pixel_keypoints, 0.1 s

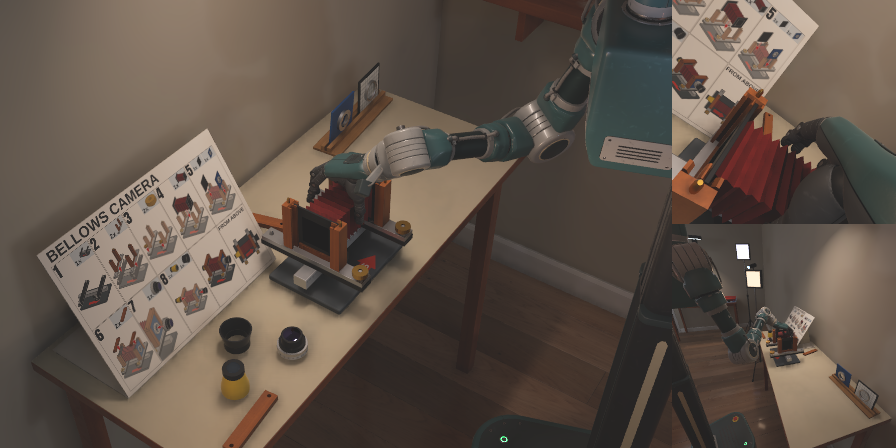R 1 -36 1732, -14 67 73, -81 -50 30, 90, tips 15 -6 124, 24 99 125, 6 99 125, -10 40 66, -22 39 59. Base. Camera 1293, 0 -74 -67

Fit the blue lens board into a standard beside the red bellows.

R511385493523474494480435492t500506500i500494500m500494500r500500500l501500501 B500500500
